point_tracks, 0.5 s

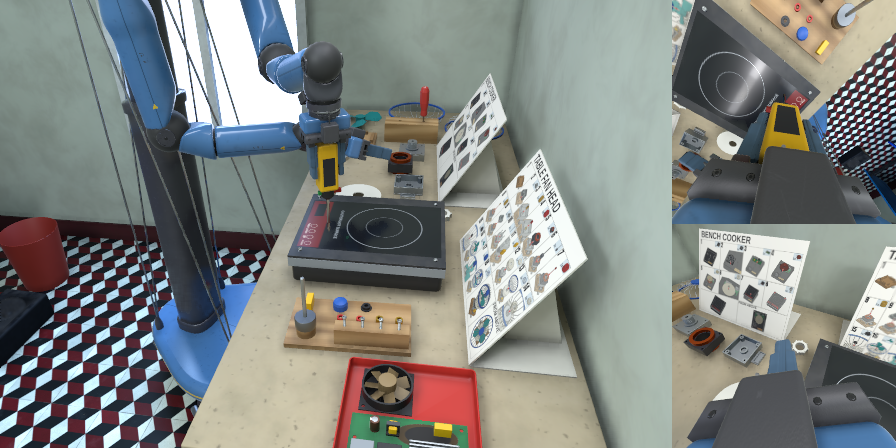R 130 -183 1324, 90 14 40, 35 31 -89, 0. L -20 -115 1074, 3 85 53, -95 18 -24, 46. Base. Camera 742, -3 -85 -53
0: (343.4, 143.4, 1.276)
1: (383.1, 151.9, 1.333)
2: (386.5, 153.4, 1.315)
10: (323.4, 114.0, 1.010)
11: (310.6, 171.1, 1.066)
12: (340.7, 166.2, 1.082)
base: (0.000, 0.000, 0.000)

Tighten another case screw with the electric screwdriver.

0: (343.3, 143.3, 1.276)
1: (383.0, 151.9, 1.334)
2: (386.4, 153.3, 1.316)
10: (295.9, 122.1, 0.994)
11: (286.5, 178.4, 1.054)
12: (312.3, 175.7, 1.062)
